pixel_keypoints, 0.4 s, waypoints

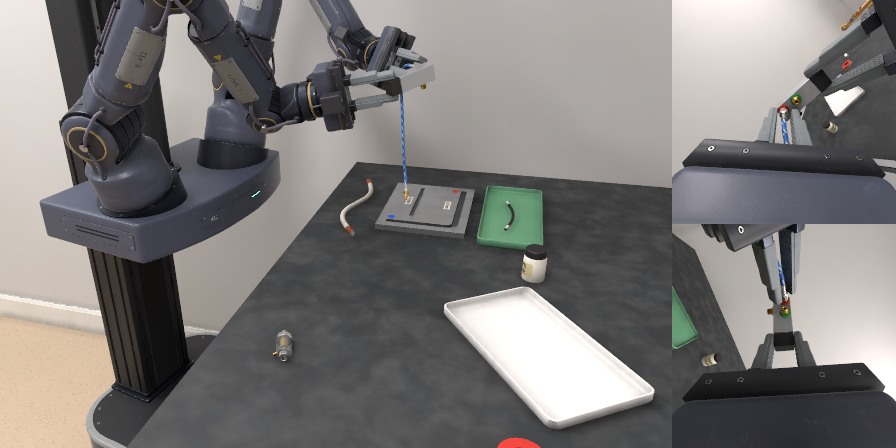R 91 -233 1012, 96 -12 -24, -23 -83 -50, 28. L 140 -276 1053, 42 38 -82, -39 90 21, 19. Camera 504, -2 -90 -43

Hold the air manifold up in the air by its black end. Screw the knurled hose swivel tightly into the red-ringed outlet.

R485312500553301493551284507 L545251500569270491588260509
